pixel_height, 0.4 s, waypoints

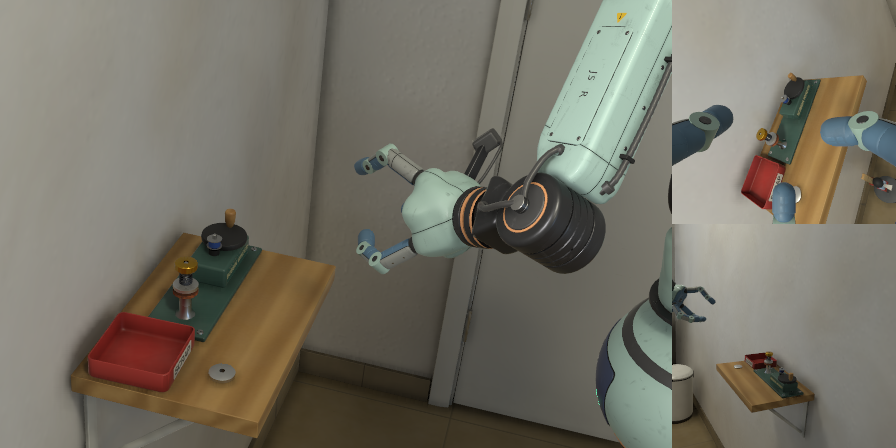R 100 546 970, -54 41 74, 43 88 -17, 66, tips 0 -49 147, 32 18 139, -32 18 139. Camera 780, 5 51 86, 100 -9 0

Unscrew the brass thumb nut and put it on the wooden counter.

R380207234499500501475t500520486i491495494m510495494
